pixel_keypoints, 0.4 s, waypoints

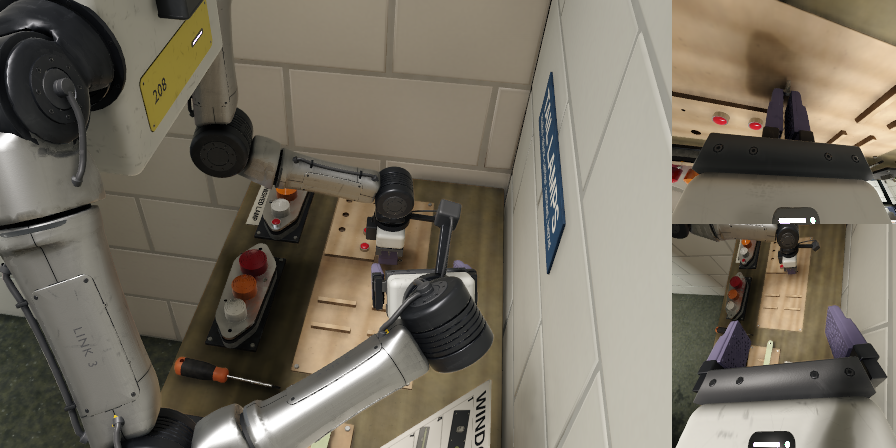R 104 69 832, -4 -18 98, 100 -4 3, 94. L 107 65 1343, -1 72 70, -10 69 -71, 7. Camera 1010, -1 -72 -70

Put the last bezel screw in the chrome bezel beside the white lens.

R598623500 L541468481542540483544530479
